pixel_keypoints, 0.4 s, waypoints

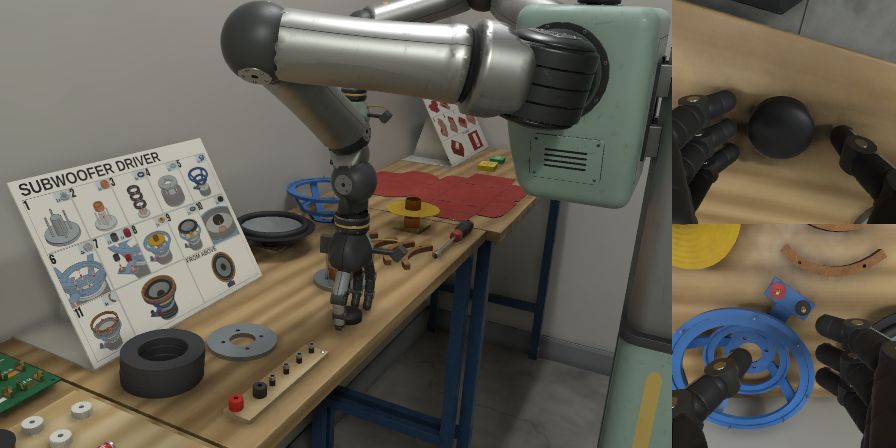R 37 -145 1542, -3 95 32, -43 28 -86, 48, tips 0 -34 145, 23 32 147, 0 32 147, -23 32 147. L 21 150 1150, -4 95 31, -32 28 -90, 71, tips 0 45 145, 23 -43 146, 0 -44 147, -23 -42 146. Base. Camera 1380, 3 -95 -32

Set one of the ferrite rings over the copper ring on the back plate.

R516331500519403498510411502t500500500i500500499m500500499r500500499 L509496481496613472516578490t500512500i500488500m500488500r500488500 B500500500
